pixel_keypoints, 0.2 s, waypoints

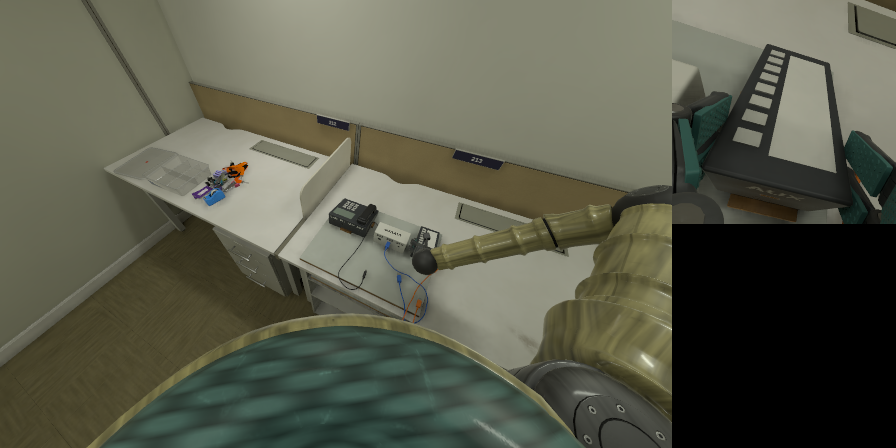R 388 105 977, 37 -10 93, 88 35 -31, 90. Camera 900, 0 -64 -77

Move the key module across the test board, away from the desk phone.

R587544501573526503602543498
